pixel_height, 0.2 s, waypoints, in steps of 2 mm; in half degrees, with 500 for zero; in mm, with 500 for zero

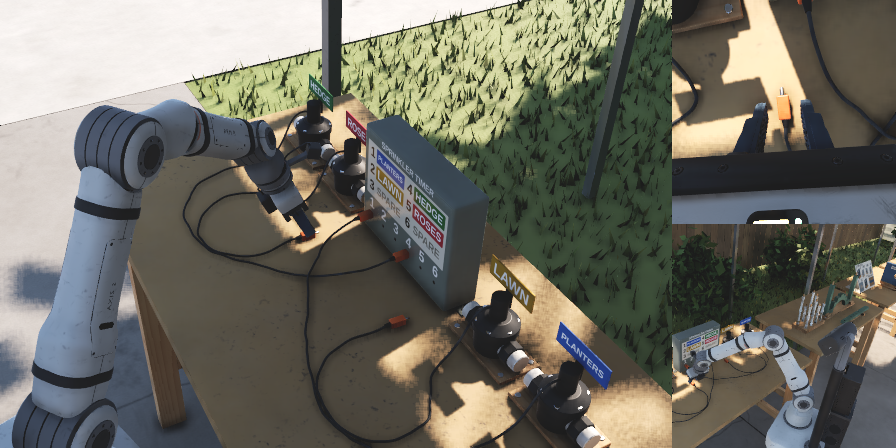R -56 1016 1267, 39 91 15, 37 0 -93, 33. Camera 1905, 0 63 78, 100 0 0

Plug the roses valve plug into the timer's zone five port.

R304229436501499500500
